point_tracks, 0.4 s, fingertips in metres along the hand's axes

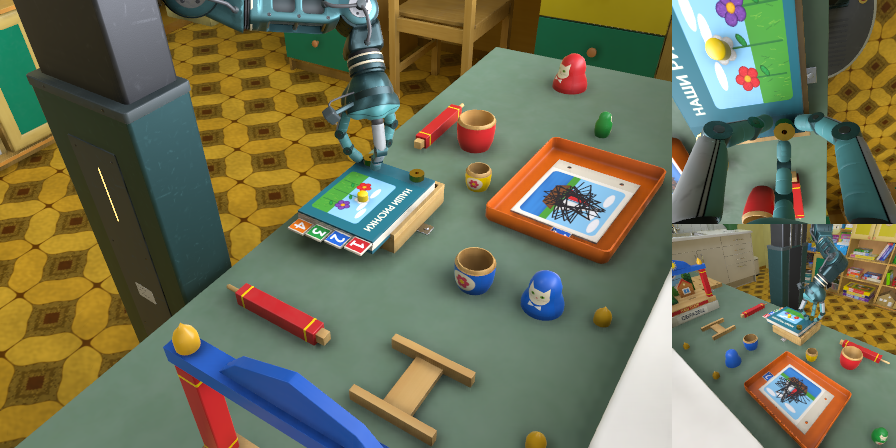R 63 -122 1093, 6 78 63, -25 -60 76, 31, tips 0 -24 152, 20 12 152, -20 12 152. Base. Camera 670, -7 -78 -63
0: (368.6, 93.6, 1.018)
1: (374.4, 162.2, 1.074)
2: (365.9, 147.6, 1.112)
3 thumb: (0.000, -0.024, 0.152)
4 index: (0.020, 0.012, 0.152)
5 middle: (-0.020, 0.012, 0.152)
base: (0.000, 0.000, 0.000)

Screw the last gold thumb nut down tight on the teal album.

0: (367.2, 93.8, 1.018)
1: (380.7, 157.8, 1.083)
2: (358.1, 152.3, 1.102)
3 thumb: (0.000, -0.022, 0.153)
4 index: (0.018, 0.010, 0.153)
5 middle: (-0.018, 0.010, 0.153)
